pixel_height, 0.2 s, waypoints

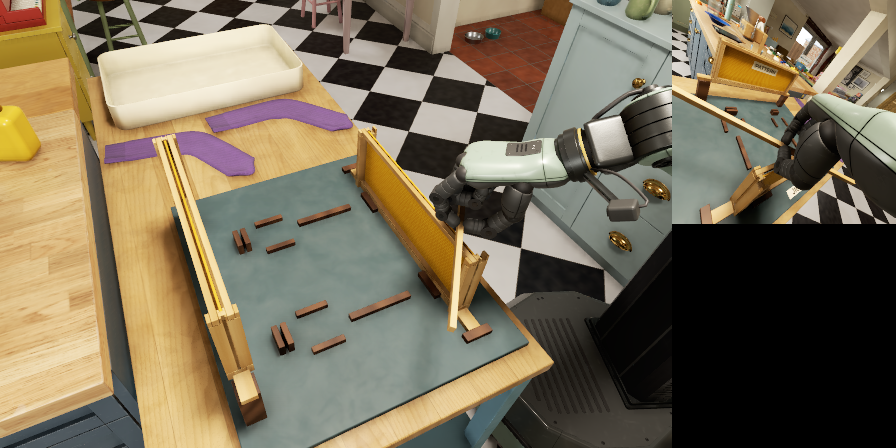R 175 469 438, -28 96 0, -89 -25 37, 0, tips 22 44 128, 25 66 131, 8 54 76, -14 45 71. Base. Camera 658, 0 73 69, 100 -1 0

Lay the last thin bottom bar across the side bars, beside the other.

R425188179504457512501t503517490i504483489m500500500r500500500 B500500500
